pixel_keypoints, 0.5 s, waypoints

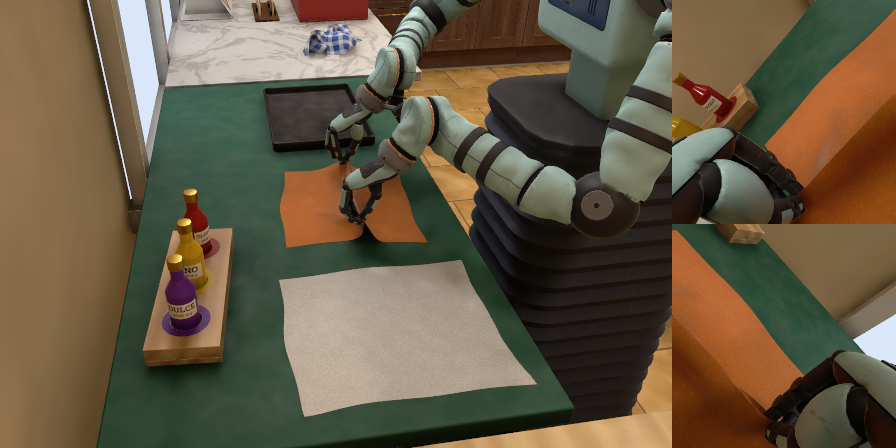R 18 -134 1223, 1 83 55, -99 7 -10, 0, tips 11 36 102, 17 45 106, 3 47 104. L 44 -14 1043, 0 83 55, 99 -7 10, 0, tips 13 -37 102, 18 -46 106, 3 -46 103. Base. Camera 604, 0 -83 -55

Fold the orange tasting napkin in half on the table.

R515263467522351469512352470t503511496i499487495m500497499 L535332462541431464530433464t502490495i499513495m500502499
